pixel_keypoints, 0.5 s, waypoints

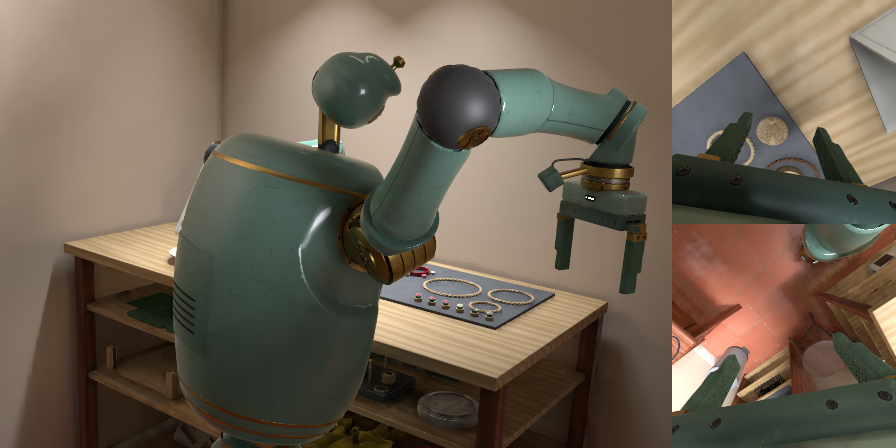R 359 67 1078, -5 97 22, -47 -22 86, 110. L -28 20 2011, -5 98 21, -10 -22 97, 72. Base. Camera 565, 5 -97 -22

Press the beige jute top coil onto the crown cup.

R765444500791590500722553500 L510463502507525502510537502 B500500500
